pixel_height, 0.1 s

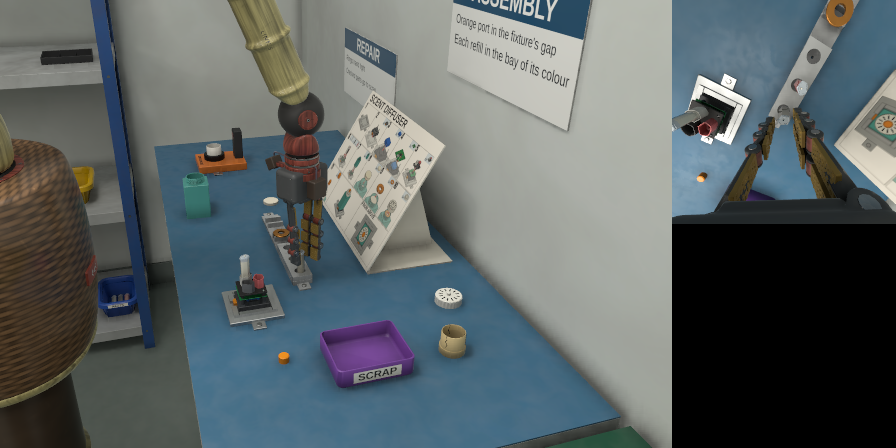R -58 603 1081, 0 100 0, 66 0 75, 28. Base. Camera 670, 0 45 89, 100 -1 0

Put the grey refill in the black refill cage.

R302250067500500500487 B500500500
